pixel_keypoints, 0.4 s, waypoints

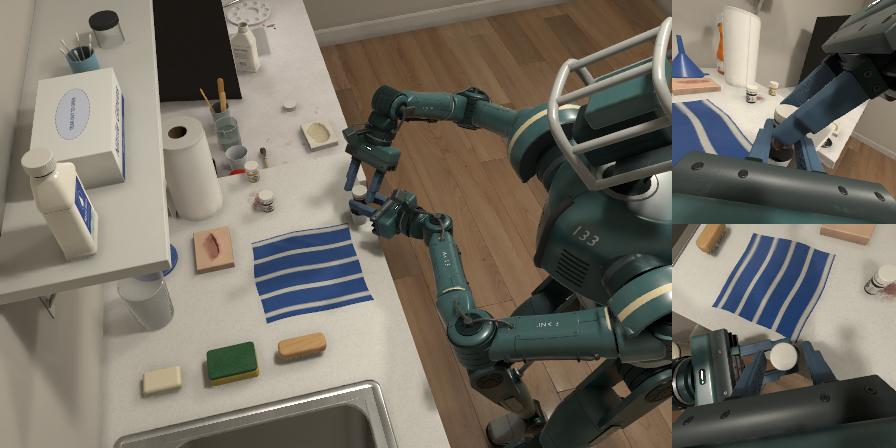R 53 -73 1534, -29 88 39, -75 -46 47, 50. L 53 -54 1554, -77 -33 55, 62 -61 50, 28. Camera 1196, -7 -66 -74

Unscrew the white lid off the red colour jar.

R540371497537456496511434498 L566490500526459496520467505
